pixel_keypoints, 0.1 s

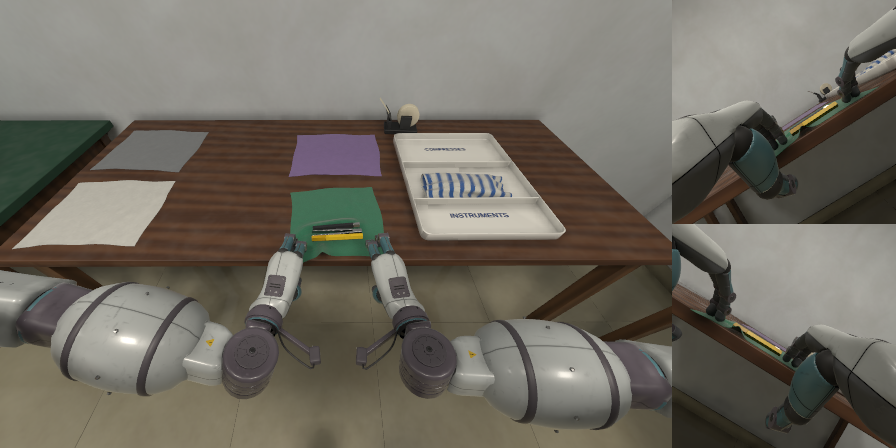R 95 107 631, -8 -1 100, -8 -100 -2, 93, tips 21 2 153, 30 115 155, 6 116 155. L -91 100 621, 6 -2 100, -7 100 2, 58, tips 21 -19 153, 29 -98 155, 6 -98 154. Base. Head 0 49. Camera 1322, 0 -66 -75

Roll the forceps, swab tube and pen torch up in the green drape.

R552585491539601492536536494t500500500i500496501m499495500 L449580498460586498463542499t500500500i500504500m500504500 B500500500 E500500
